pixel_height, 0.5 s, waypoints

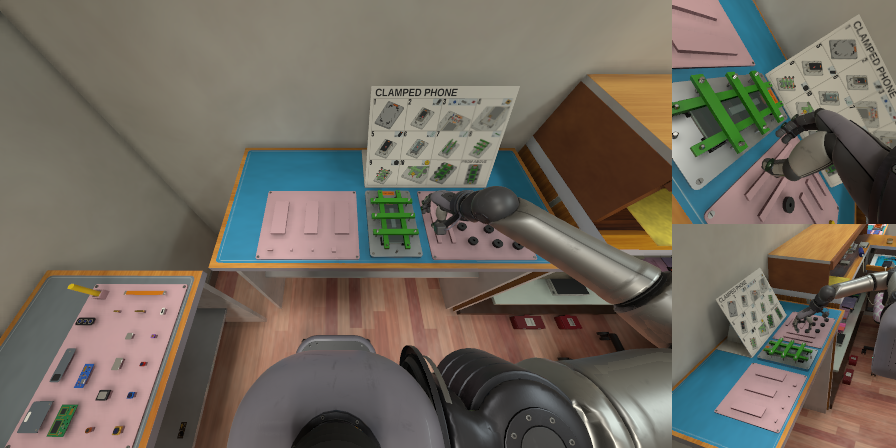R 253 506 326, 2 100 -1, -23 1 97, 33, tips 13 17 105, 20 63 105, 5 63 105, -8 34 55. Base. Head 0 59. Camera 602, 0 86 52, 100 0 0

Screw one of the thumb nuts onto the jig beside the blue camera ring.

R469213083501463502501t500500500i500500500m500500500r500500500 B500500500
